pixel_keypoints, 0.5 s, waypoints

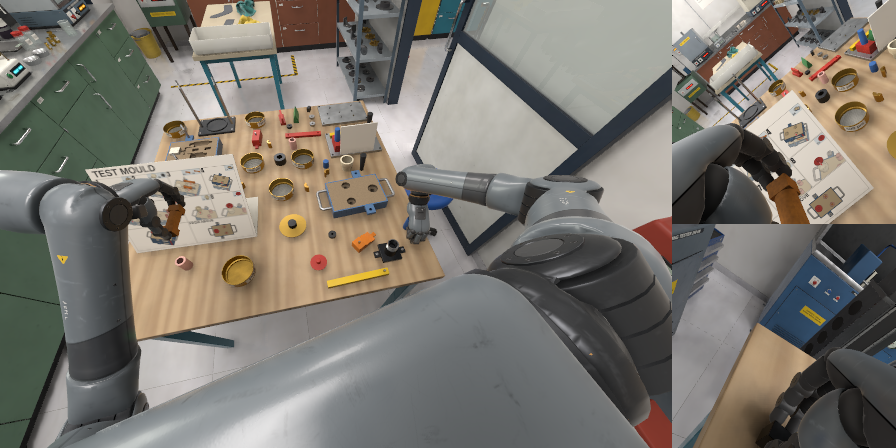R 285 40 813, -1 52 85, 0 85 -52, 12, tips 17 33 123, 25 61 124, 6 60 124, -13 40 64. L -364 -16 493, 0 52 86, 12 85 -51, 68, tips 17 -2 124, 27 -86 125, 6 -86 125, -14 -43 56. Base. Head -22 58. Camera 1591, 0 -52 -85

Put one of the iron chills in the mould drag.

R596471423582498430583506436t501511496i500494498m500494498r500500494 L292432499331509507339468492t500489500i500505500m500506499r500500500 B500500500
